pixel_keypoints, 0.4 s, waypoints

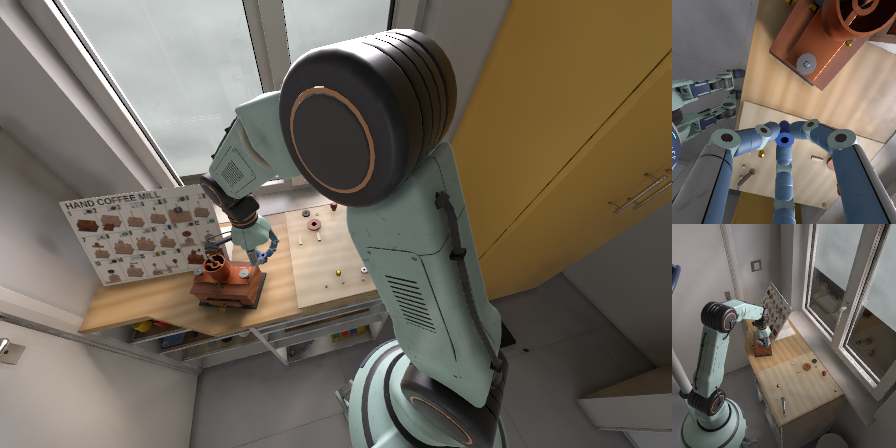R -204 88 620, 1 66 76, -4 -75 65, 13, tips 0 -13 146, 13 8 145, -14 8 146. Base. Camera 733, 0 -65 -76

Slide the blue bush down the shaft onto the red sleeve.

R335477384360532408363523396t500512494i485493492m515491491 B500500500
